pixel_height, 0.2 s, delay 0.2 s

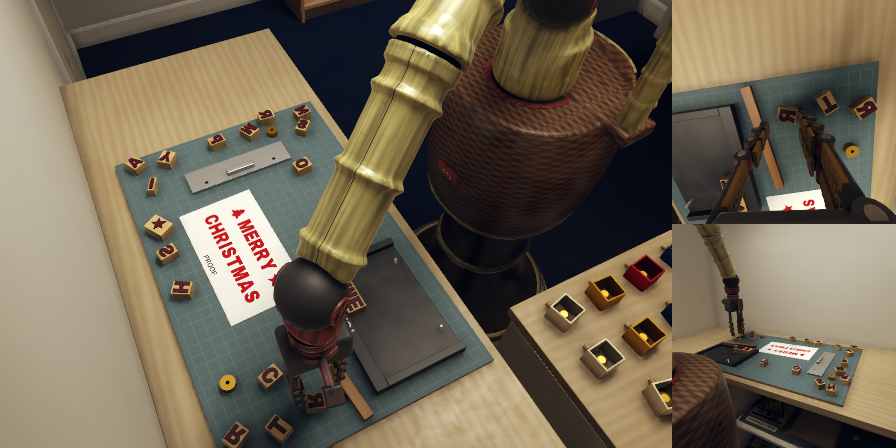R -26 815 307, 0 100 1, -94 0 -35, 44. Base. Camera 887, 0 80 60, 100 0 0

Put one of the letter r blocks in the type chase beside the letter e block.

R314392064499527500500 B500500500
